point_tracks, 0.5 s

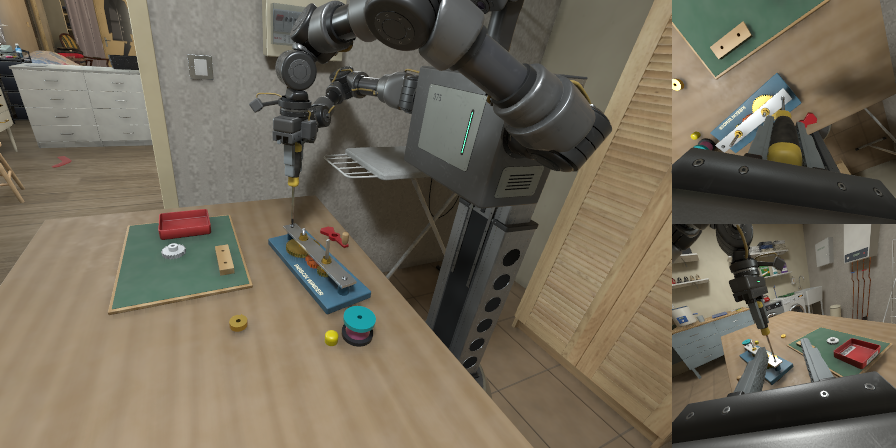R -133 -238 948, -15 49 -86, -99 -14 9, 46. L -98 -128 767, -8 88 47, 34 -42 84, 29. Base. Camera 462, 8 -88 -47
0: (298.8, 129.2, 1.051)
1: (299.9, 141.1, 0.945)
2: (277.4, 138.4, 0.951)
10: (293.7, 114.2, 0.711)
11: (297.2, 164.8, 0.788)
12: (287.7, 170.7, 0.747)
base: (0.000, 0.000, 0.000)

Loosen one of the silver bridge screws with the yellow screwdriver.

0: (299.0, 129.1, 1.051)
1: (300.1, 141.1, 0.945)
2: (277.6, 138.4, 0.951)
10: (294.8, 114.1, 0.710)
11: (298.2, 167.8, 0.767)
12: (289.3, 167.5, 0.764)
